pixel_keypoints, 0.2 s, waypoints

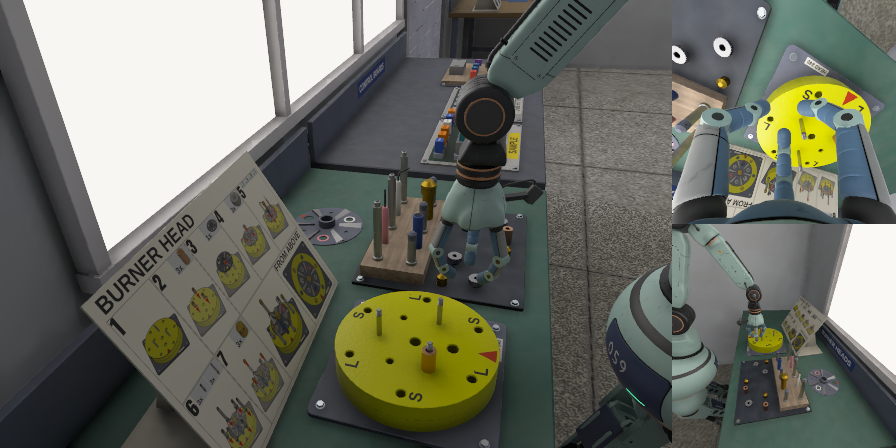R 203 67 786, 4 86 51, -33 49 -81, 36, tips 0 -27 147, 23 13 147, -23 13 147. Base. Camera 1448, -5 -86 -51

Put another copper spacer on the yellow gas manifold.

R648445562643529559638559558t500499499i500501499m500501499 B500499500
